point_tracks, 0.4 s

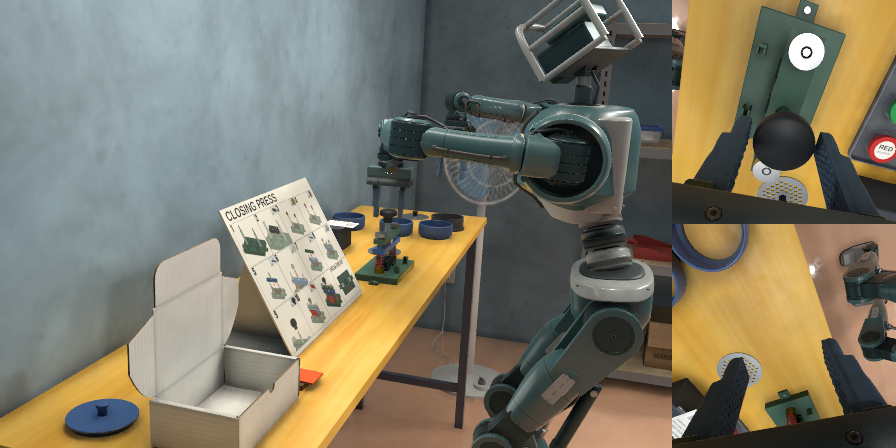R 332 -145 2131, -9 99 10, 88 13 -47, 60. L 132 -27 1861, -4 97 22, -96 -9 25, 51. Base. Camera 544, 3 -97 -22
0: (453.9, 131.5, 2.120)
1: (436.5, 171.7, 2.150)
2: (462.5, 174.3, 2.113)
10: (389.7, 165.2, 1.835)
11: (373.5, 211.0, 1.870)
12: (401.1, 213.5, 1.852)
base: (0.000, 0.000, 0.000)

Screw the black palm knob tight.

0: (453.9, 131.5, 2.119)
1: (436.5, 171.7, 2.150)
2: (462.5, 174.3, 2.113)
10: (389.7, 165.3, 1.834)
11: (374.6, 211.1, 1.869)
12: (399.9, 213.4, 1.853)
